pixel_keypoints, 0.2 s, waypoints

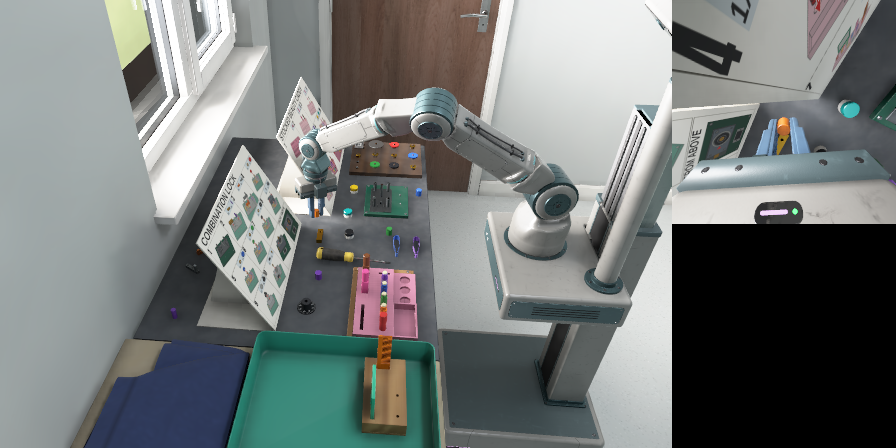R -58 -36 1600, -1 79 61, 91 -25 34, 17. Base. Camera 1005, 0 -79 -61

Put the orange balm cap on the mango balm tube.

R492431421489488427496485423 B500500500
